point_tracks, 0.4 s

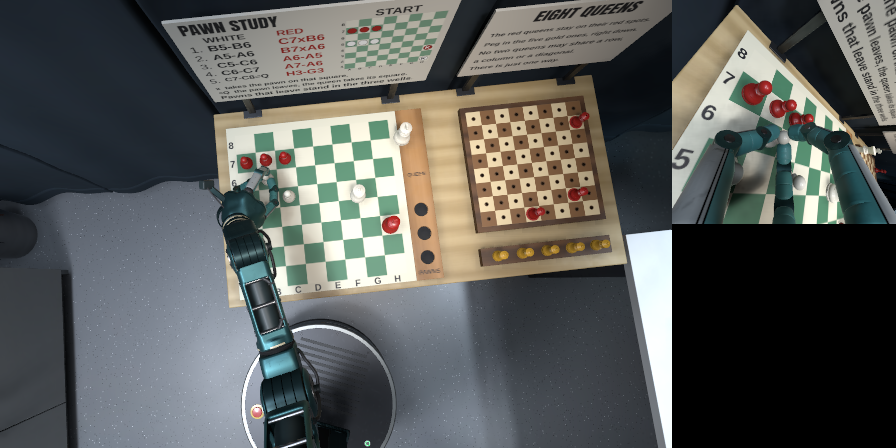R -159 -102 998, 29 -67 68, 92 -2 -40, 13, tips 0 -15 152, 12 7 151, -13 8 152. Base. Camera 1015, 0 -12 -99
0: (240.4, 212.8, 0.917)
1: (257.3, 177.8, 1.005)
2: (269.8, 176.9, 0.992)
3: (0.000, -0.015, 0.152)
4: (0.012, 0.007, 0.151)
5: (-0.013, 0.008, 0.152)
base: (0.000, 0.000, 0.000)

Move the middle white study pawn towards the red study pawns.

0: (240.6, 212.9, 0.918)
1: (256.6, 177.9, 1.007)
2: (270.7, 177.0, 0.992)
3: (0.000, -0.017, 0.152)
4: (0.014, 0.008, 0.151)
5: (-0.015, 0.009, 0.152)
